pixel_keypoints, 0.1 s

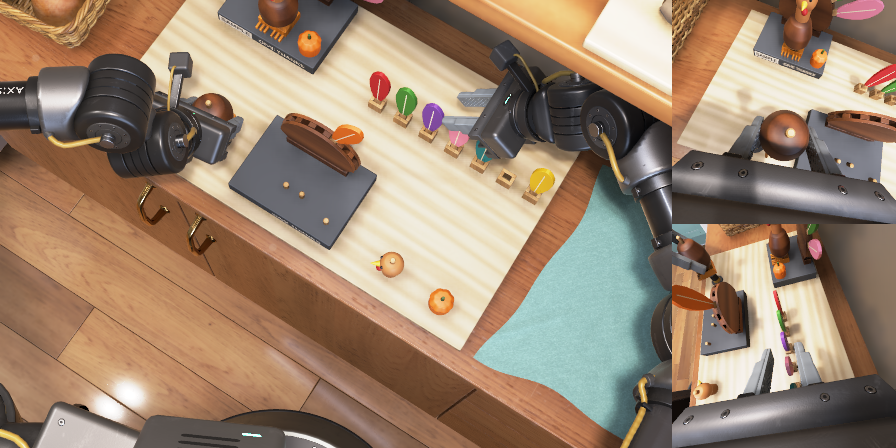R 164 -148 1233, -55 -11 82, 53 -81 25, 30. L -164 -146 1260, 24 -27 93, 90 41 -11, 56. Camera 1278, 1 -28 -96

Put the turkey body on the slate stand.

R688332499613353499632309500 L374392491433391490393352491
